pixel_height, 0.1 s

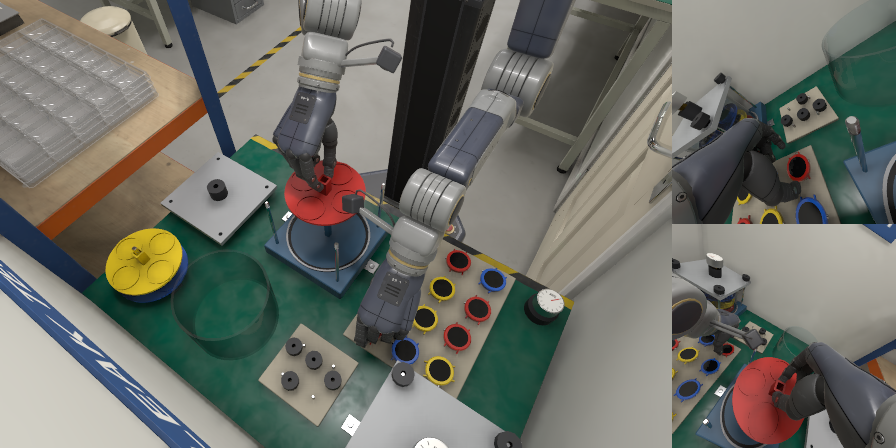R -30 496 405, 16 98 -11, -56 0 -83, 5, tips 15 32 124, 16 58 125, 7 45 63, -10 43 56, -22 42 51. L 49 638 224, -3 100 1, 44 0 90, 35, tips 15 -12 124, 15 -81 125, 6 -44 74, -10 -40 66, -22 -39 60. Base. Camera 691, -1 84 54, 100 2 0

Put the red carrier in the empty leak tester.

R324186174500500500495t502518494i503484494m500500500r500500500l501499501 L371321053500500500499t500500500i500500500m500500499l501500500 B500500500
